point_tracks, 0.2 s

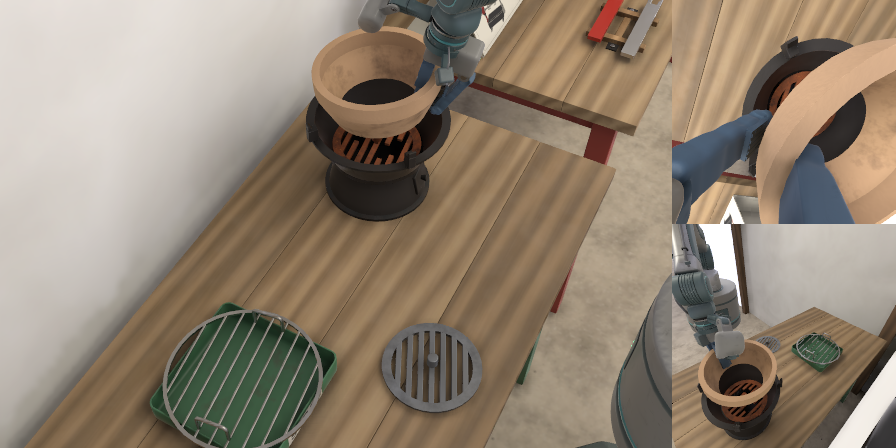R 146 -207 1414, -17 56 81, -92 -39 7, 15. Camera 1218, -3 -62 -78
0: (441.5, 47.9, 1.317)
1: (431.4, 103.9, 1.413)
2: (412.1, 96.1, 1.415)

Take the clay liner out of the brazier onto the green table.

0: (456.7, 36.8, 1.288)
1: (436.4, 92.2, 1.385)
2: (425.0, 87.9, 1.384)
